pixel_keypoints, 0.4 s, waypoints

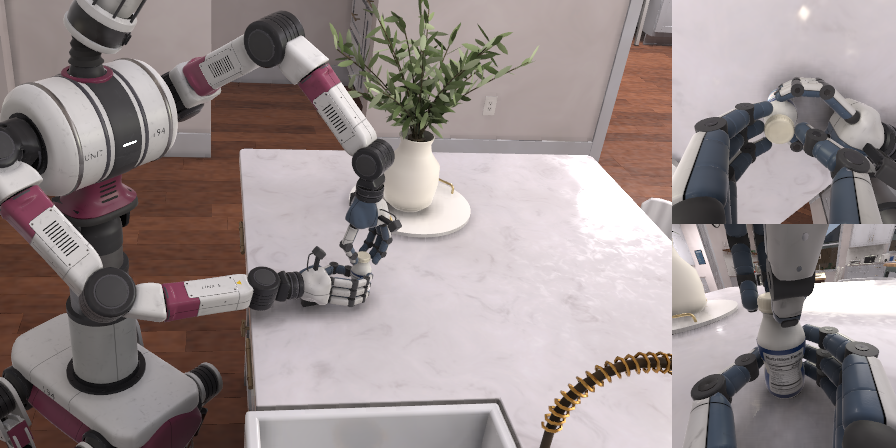R 52 123 1762, 90 -6 42, 40 49 -78, 33, tips 0 -27 144, 23 26 147, 0 24 146, -23 25 147. L 57 69 1729, -8 86 50, -80 24 -55, 32, tips 0 21 145, 23 -20 146, 0 -29 147, -23 -20 146. Camera 1032, 8 -86 -50

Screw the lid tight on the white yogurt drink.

R473587500518574497526587503t500526490i500483495m500485496r500485496 L529473501515546505533542497t500500500i500506500m500500500r500506500
